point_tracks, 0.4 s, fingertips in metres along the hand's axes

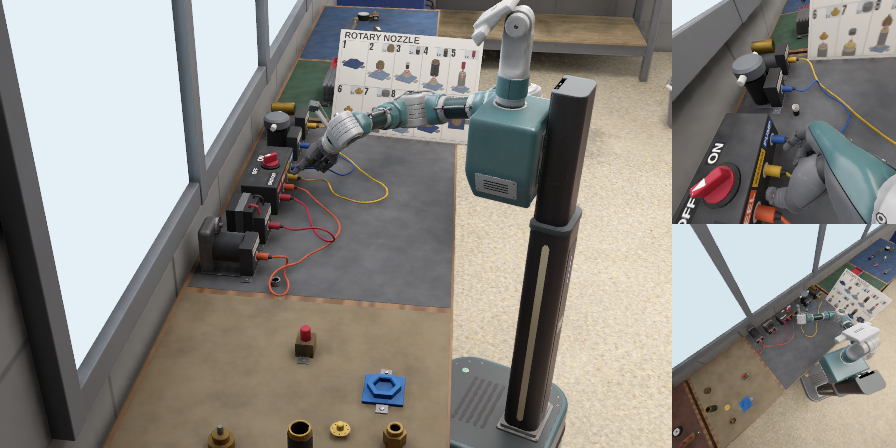R -98 -152 2306, -70 64 32, 23 -22 95, 40, tips 15 9 124, 15 84 125, 7 44 71, -10 41 64, -21 39 59. Base. Camera 1128, 0 -86 -52
0: (329.9, 138.2, 2.268)
1: (296.2, 169.3, 2.278)
2: (302.2, 165.9, 2.335)
3 thumb: (0.015, 0.009, 0.124)
4 index: (0.015, 0.084, 0.125)
5 middle: (0.007, 0.044, 0.071)
6 ring: (-0.010, 0.041, 0.064)
7 little: (-0.021, 0.039, 0.059)
base: (0.000, 0.000, 0.000)

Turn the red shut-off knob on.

0: (333.2, 107.1, 2.253)
1: (309.9, 146.6, 2.244)
2: (307.2, 142.6, 2.298)
3 thumb: (0.015, 0.011, 0.124)
5 middle: (0.007, 0.043, 0.074)
6 ring: (-0.010, 0.040, 0.066)
